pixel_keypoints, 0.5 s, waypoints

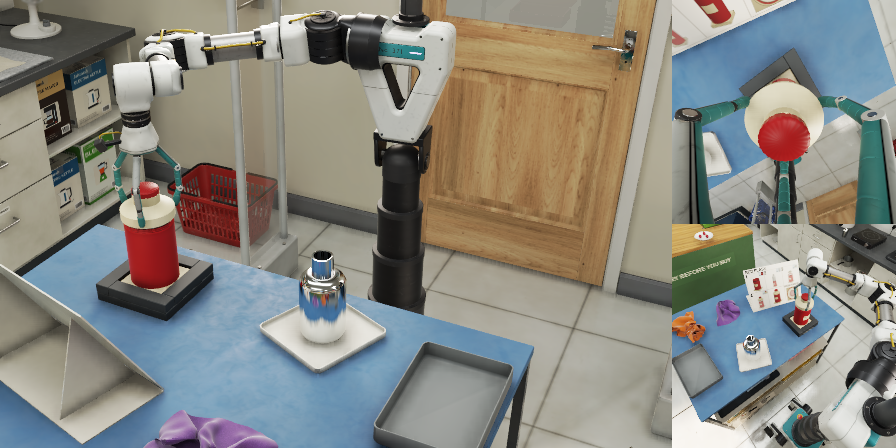R -414 -35 1901, 0 86 50, 0 -50 86, 112, tips 0 -62 199, 54 32 200, -54 32 200. Base. Camera 1140, 0 -87 -50

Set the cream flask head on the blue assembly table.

R306394497305488500317450493t500523499i469483497m531482497
